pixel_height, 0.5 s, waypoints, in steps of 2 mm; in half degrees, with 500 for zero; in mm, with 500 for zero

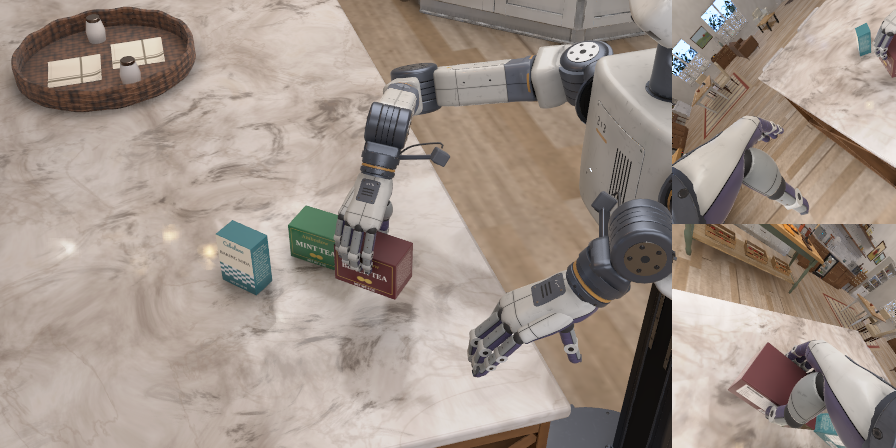R 24 1014 1179, 0 100 1, -43 1 -90, 63, tips 15 7 124, 21 85 125, 4 85 125, -13 84 122, -28 82 109. L 200 822 754, 0 100 0, 100 0 -6, 96, tips 15 12 123, 21 -106 124, 4 -106 125, -13 -107 122, -28 -104 102. Camera 2072, -3 63 78, 100 4 0

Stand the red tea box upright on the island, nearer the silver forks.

R373283492500500500485t501536494i500481498m500490499r500496499l500498500 L525352625500499500500
